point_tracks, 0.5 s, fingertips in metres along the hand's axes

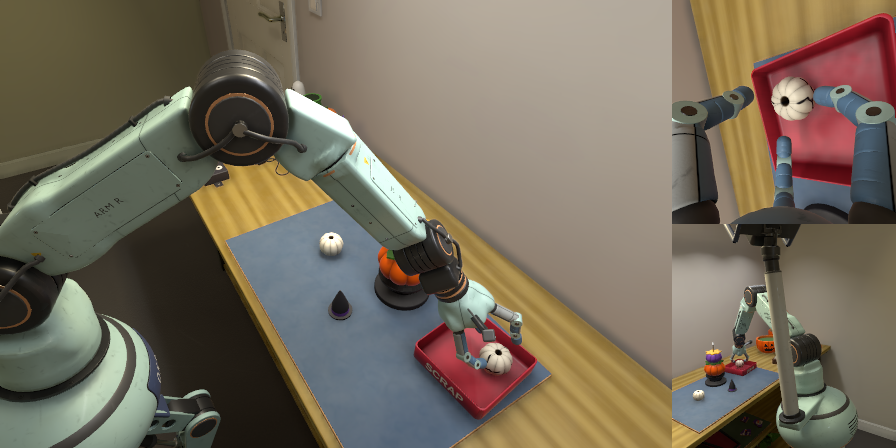R 281 213 752, 58 70 41, -77 32 55, 67, tips 0 -42 147, 36 21 147, -36 21 147. Base. Camera 746, -1 -75 -66
0: (460.1, 299.4, 0.702)
1: (514.7, 336.7, 0.728)
2: (467.6, 344.6, 0.776)
3 thumb: (0.000, -0.042, 0.147)
4 index: (0.036, 0.021, 0.147)
5 middle: (-0.036, 0.021, 0.147)
base: (0.000, 0.000, 0.000)

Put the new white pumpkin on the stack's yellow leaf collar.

0: (408.6, 262.3, 0.690)
1: (466.3, 298.4, 0.720)
2: (421.7, 310.7, 0.765)
4 index: (0.036, 0.020, 0.147)
